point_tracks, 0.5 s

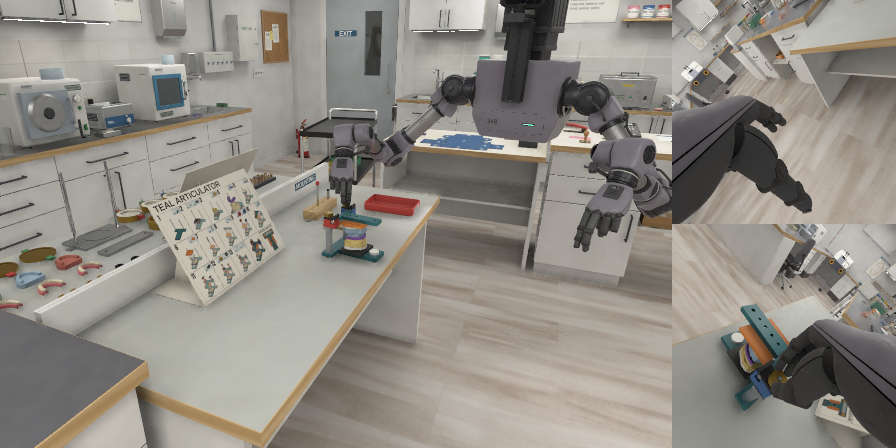R 36 -85 1521, 0 93 36, -8 36 -93, 16, tips 15 32 124, 22 63 125, 5 63 125, -11 40 64, -27 37 58. L 620 35 1090, 0 93 37, 76 -24 60, 96, tips 15 10 124, 26 -103 125, 5 -104 125, -11 -40 66, -27 -37 59. Base. Camera 650, 0 -93 -37
0: (346.2, 163.2, 1.477)
1: (346.1, 196.3, 1.537)
2: (345.5, 199.7, 1.504)
3: (0.015, 0.032, 0.124)
4: (0.022, 0.063, 0.125)
5: (0.005, 0.063, 0.125)
6: (-0.011, 0.040, 0.064)
7: (-0.027, 0.037, 0.058)
10: (602.0, 190.0, 1.046)
11: (600.6, 231.5, 1.125)
12: (580.6, 243.7, 1.055)
13: (0.015, 0.010, 0.124)
14: (0.026, -0.103, 0.125)
15: (0.005, -0.104, 0.125)
16: (-0.011, -0.040, 0.066)
17: (-0.027, -0.037, 0.059)
base: (0.000, 0.000, 0.000)

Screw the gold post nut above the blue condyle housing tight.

0: (346.5, 163.7, 1.476)
1: (348.3, 198.2, 1.523)
2: (342.9, 198.8, 1.516)
3: (0.016, 0.040, 0.122)
4: (0.022, 0.060, 0.124)
5: (0.005, 0.058, 0.124)
6: (-0.011, 0.041, 0.061)
7: (-0.027, 0.039, 0.055)
10: (602.0, 190.0, 1.046)
11: (600.6, 231.4, 1.125)
12: (580.7, 243.7, 1.055)
15: (0.005, -0.105, 0.125)
17: (-0.027, -0.038, 0.059)
